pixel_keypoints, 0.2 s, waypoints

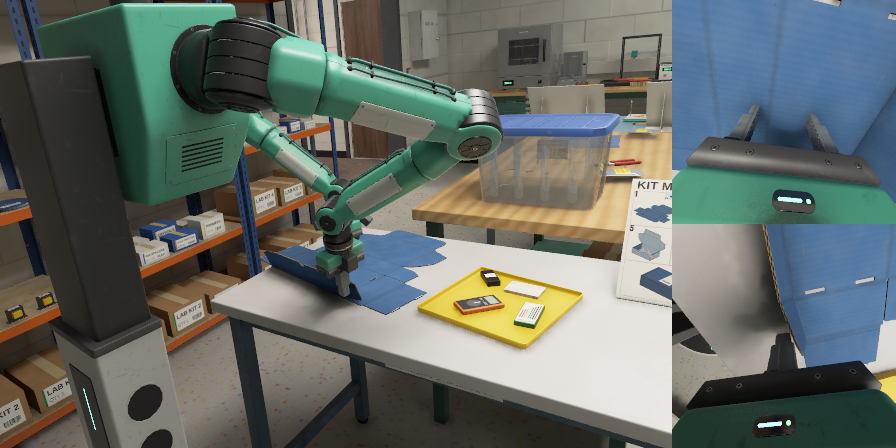R 19 160 1245, 10 87 49, 75 -39 53, 0. L 28 111 1493, 9 94 32, -76 27 -59, 69. Base. Camera 590, -9 -94 -31

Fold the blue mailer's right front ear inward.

R510520517510586515518578518 L504503502495569500520553503 B500501500
